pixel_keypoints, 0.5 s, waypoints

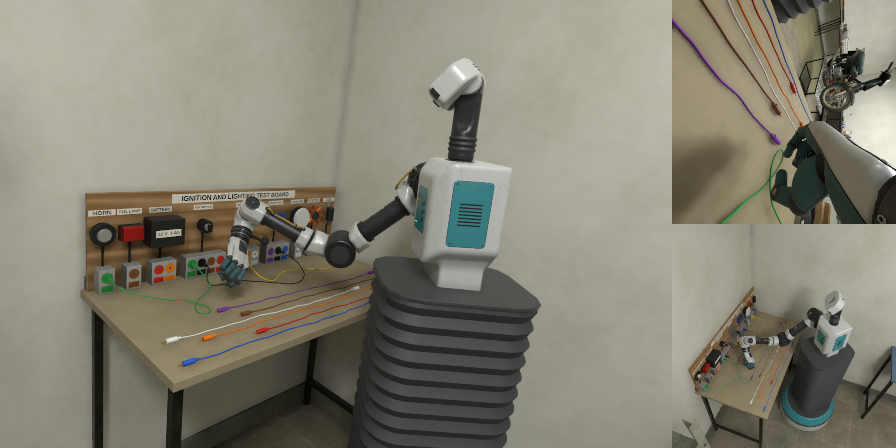R -337 176 1274, -62 78 -9, 56 36 -75, 9, tips 18 30 106, 18 64 108, 7 43 74, -10 40 66, -21 39 59. Base. Camera 555, 12 -97 -22

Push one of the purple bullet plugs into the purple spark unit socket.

R409563474384613456389619458t500499500i499501499m500500499r500500500l501500499 B500500500
